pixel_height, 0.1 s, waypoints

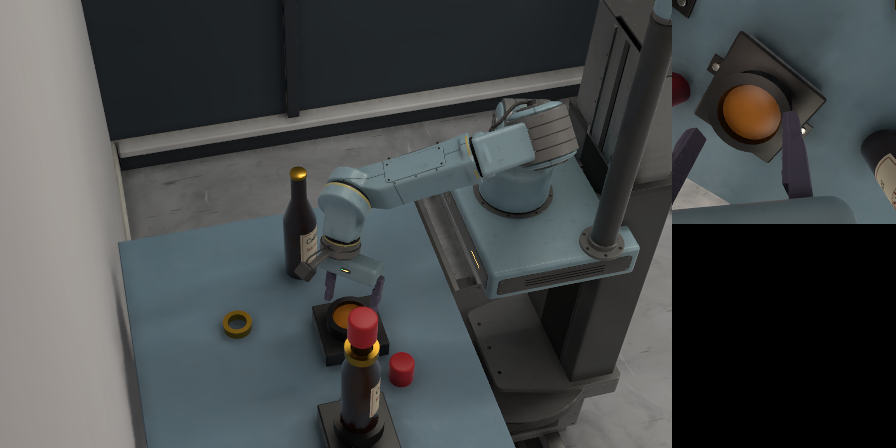R 1 1412 1136, -13 95 -29, -89 2 45, 72. Base. Camera 1506, 0 74 68, 100 0 0

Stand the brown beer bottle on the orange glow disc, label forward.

R333247187501511500471 B500500500
